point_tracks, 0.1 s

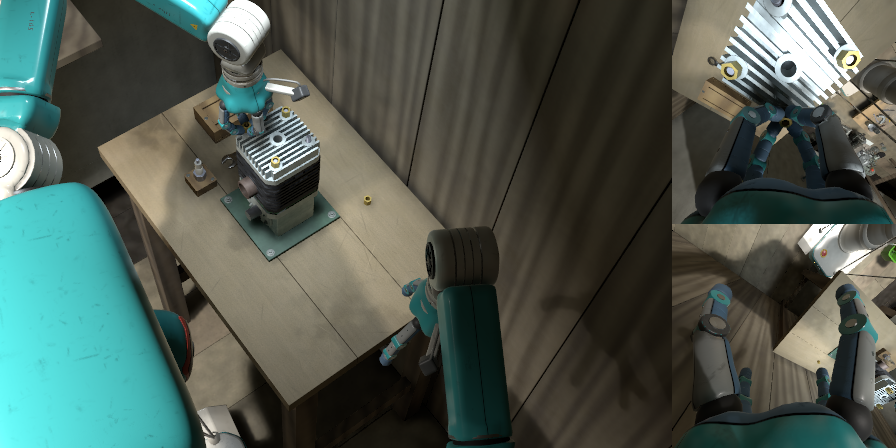R 130 145 1173, -4 50 86, -45 -78 43, 126, tips 0 -73 123, 72 0 123, 0 72 123, -72 0 123. L -140 -158 1432, -3 51 86, 53 74 -42, 8, tips 0 11 122, 8 0 121, 0 -10 122, -13 0 122. Base. Camera 1399, 4 -50 -86
0: (448.1, 294.2, 1.069)
1: (463.2, 382.2, 1.141)
2: (406.9, 288.9, 1.204)
3: (0.000, -0.073, 0.123)
4: (0.072, 0.000, 0.123)
5: (0.000, 0.072, 0.123)
6: (-0.072, 0.000, 0.123)
10: (242.3, 75.2, 1.329)
11: (251.2, 130.1, 1.426)
12: (242.6, 117.8, 1.438)
13: (0.000, 0.011, 0.122)
14: (0.008, 0.000, 0.121)
15: (0.000, -0.010, 0.122)
16: (-0.013, 0.000, 0.122)
base: (0.000, 0.000, 0.000)

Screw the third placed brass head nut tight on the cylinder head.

0: (447.3, 295.1, 1.068)
1: (462.5, 383.0, 1.140)
2: (406.3, 289.6, 1.203)
10: (240.4, 75.8, 1.326)
11: (244.8, 130.0, 1.424)
12: (245.0, 119.9, 1.434)
13: (0.000, -0.002, 0.115)
14: (-0.006, 0.002, 0.111)
15: (-0.001, 0.005, 0.113)
16: (0.005, 0.002, 0.112)
